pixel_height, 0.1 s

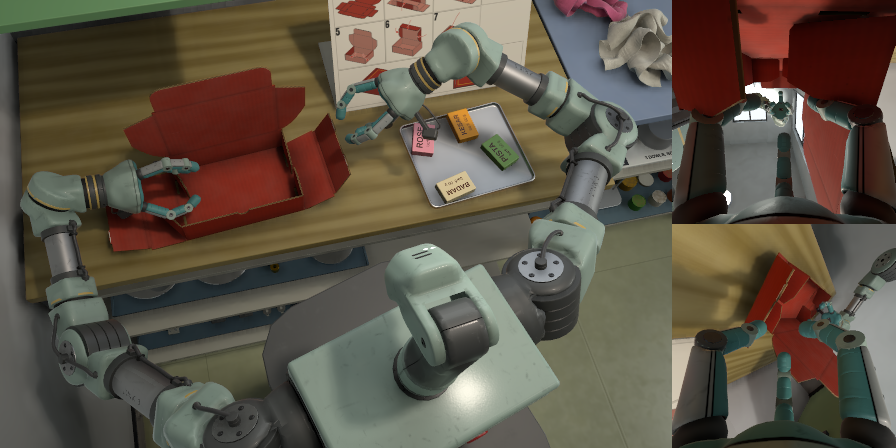R 69 973 625, -73 64 -24, -60 -77 -22, 43, tips 0 -31 147, 24 14 146, -25 15 146. L -231 1028 540, 92 25 31, -39 49 78, 60, tips 0 39 147, 32 -20 146, -33 -19 146. Base. Camera 1116, 4 91 40, 100 -4 0

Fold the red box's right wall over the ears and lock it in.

R357132110493504514494t500504499i496498499m504497499 L191181074501499497509t500506500i509503500m499500501 B500500500
